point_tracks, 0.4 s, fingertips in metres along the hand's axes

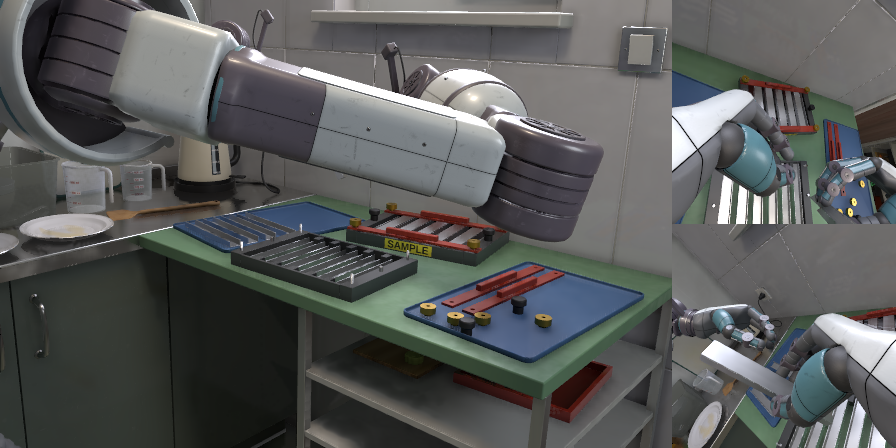R -9 -171 1363, -88 33 34, 31 -13 94, 24, tips 21 36 153, 30 80 155, 6 81 154. L -45 -218 1473, 47 68 -56, -54 -27 -79, 6, tips 21 -45 153, 30 -71 154, 6 -71 154. Base. Camera 477, 2 -96 -27
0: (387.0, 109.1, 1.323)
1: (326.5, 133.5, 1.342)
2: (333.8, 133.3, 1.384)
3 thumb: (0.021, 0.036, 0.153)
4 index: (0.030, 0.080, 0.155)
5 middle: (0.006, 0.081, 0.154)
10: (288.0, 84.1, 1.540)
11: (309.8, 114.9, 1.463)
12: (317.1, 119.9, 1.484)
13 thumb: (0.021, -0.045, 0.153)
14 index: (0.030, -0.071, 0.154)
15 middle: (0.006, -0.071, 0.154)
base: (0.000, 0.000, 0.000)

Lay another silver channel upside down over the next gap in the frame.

0: (373.9, 95.7, 1.348)
1: (322.1, 133.1, 1.364)
2: (324.0, 130.7, 1.392)
3 thumb: (0.022, 0.046, 0.151)
4 index: (0.030, 0.075, 0.153)
5 middle: (0.006, 0.078, 0.153)
10: (286.9, 92.5, 1.566)
11: (301.6, 132.5, 1.502)
12: (309.2, 136.1, 1.523)
13 thumb: (0.022, -0.045, 0.153)
